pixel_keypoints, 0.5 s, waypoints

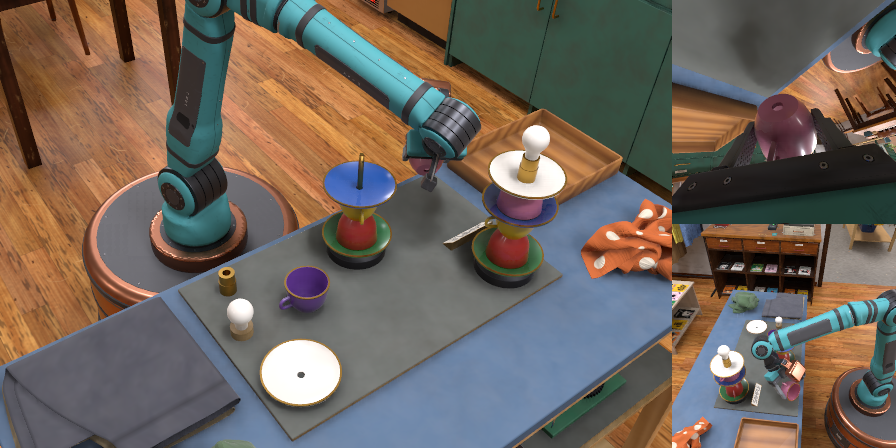R 185 -139 1521, -7 13 99, -100 -4 -6, 73. Camera 1022, 3 -74 -67

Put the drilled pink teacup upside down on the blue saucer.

R602276458603362436561345436
